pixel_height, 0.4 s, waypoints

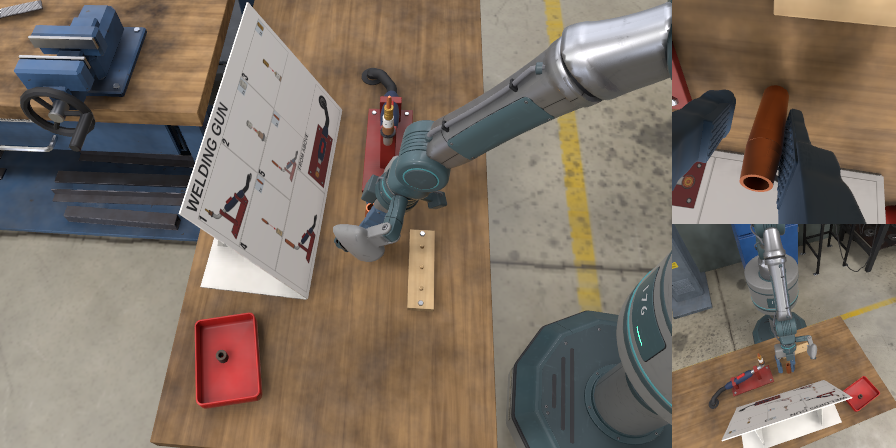R 8 888 495, -32 94 9, -30 0 -96, 40. Base. Camera 928, -5 87 49, 100 6 0

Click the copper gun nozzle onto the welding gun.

R368225040500500500460 B500500500
